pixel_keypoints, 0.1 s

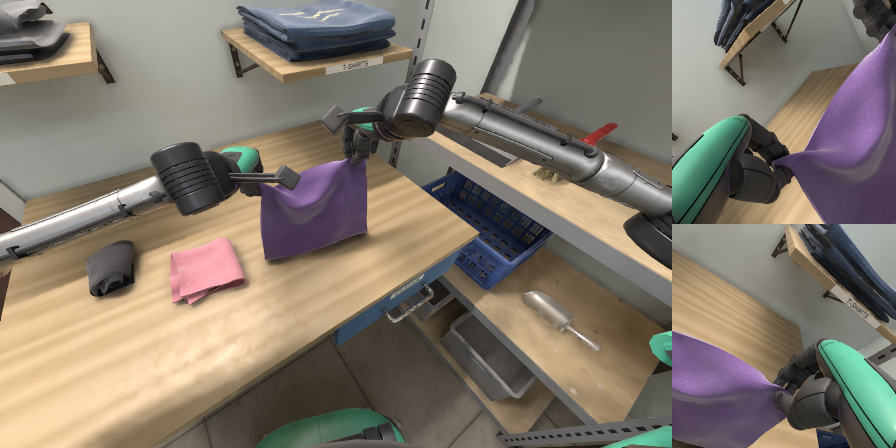R 36 -126 505, -9 51 85, -31 -83 46, 0, tips 15 44 122, 22 59 125, 4 58 125, -12 52 122, -27 55 109. L -153 -65 500, -3 41 91, 4 91 -41, 0, tips 14 -47 121, 19 -61 126, 4 -55 125, -13 -51 122, -28 -53 110. Base. Head -12 42. Camera 1318, 2 -67 -74

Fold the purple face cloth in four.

R530333498521420496518409497t505524487i498482493m500492496r500500500l500501500 L403402496t505477488i500522491m501508497 B500500500 E499500
